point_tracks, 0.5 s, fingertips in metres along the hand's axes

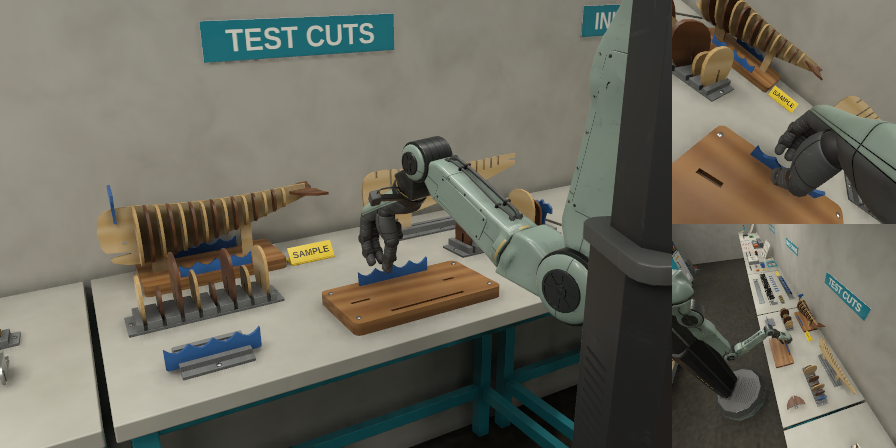R 90 72 1171, 3 94 34, -44 -29 85, 22, tips 19 35 148, 31 75 149, 8 76 149, -14 50 72. Base. Camera 1307, -5 -95 -31
0: (380.0, 202.2, 1.130)
1: (385.4, 262.7, 1.153)
2: (374.9, 255.5, 1.188)
3 thumb: (0.019, 0.035, 0.148)
4 index: (0.031, 0.075, 0.149)
5 middle: (0.008, 0.076, 0.149)
6 ring: (-0.014, 0.050, 0.072)
base: (0.000, 0.000, 0.000)

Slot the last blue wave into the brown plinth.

0: (332.6, 202.4, 1.056)
1: (340.0, 267.3, 1.078)
2: (330.3, 259.7, 1.114)
3 thumb: (0.019, 0.036, 0.148)
4 index: (0.031, 0.077, 0.150)
5 middle: (0.008, 0.076, 0.150)
6 ring: (-0.014, 0.048, 0.080)
